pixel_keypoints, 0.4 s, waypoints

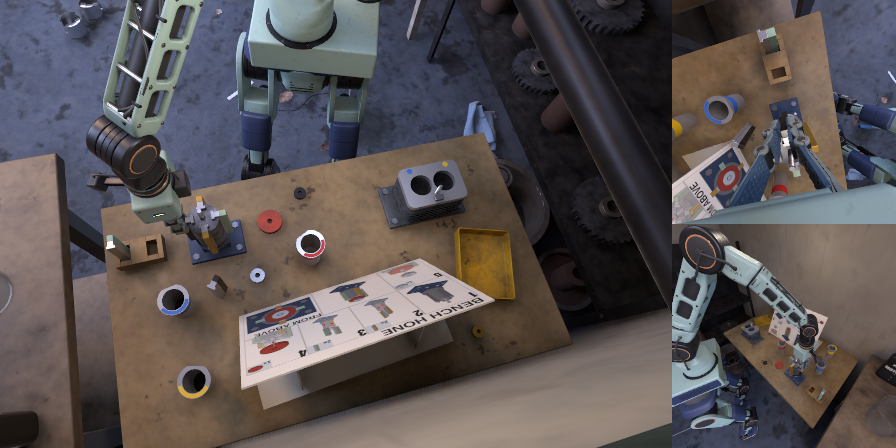R -298 -4 842, -7 35 93, -25 -91 32, 12. Base. Camera 1765, 7 -35 -94

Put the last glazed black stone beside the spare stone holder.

R324456496344502498342487494 B500500500
